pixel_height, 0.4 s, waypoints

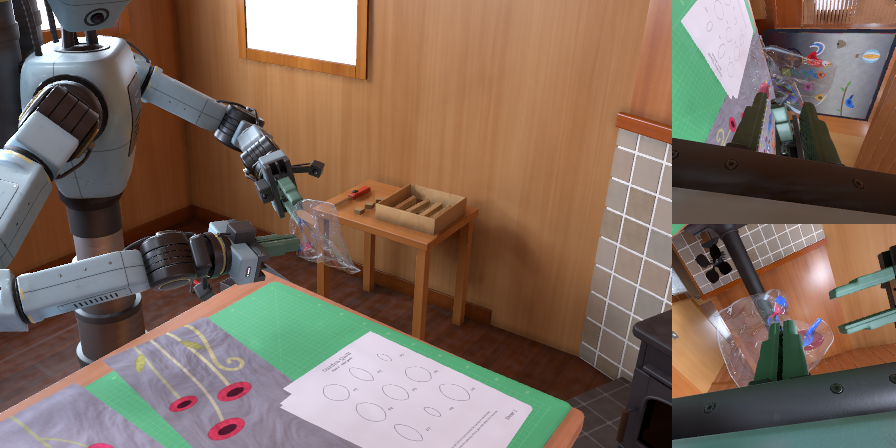R -71 498 1014, 81 13 57, -55 -17 82, 2. L -62 478 1108, 37 12 -92, -20 -96 -21, 34. Camera 661, 0 42 91, 100 -1 0

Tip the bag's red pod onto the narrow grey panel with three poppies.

R289242163500500500498 L296209181508500481500
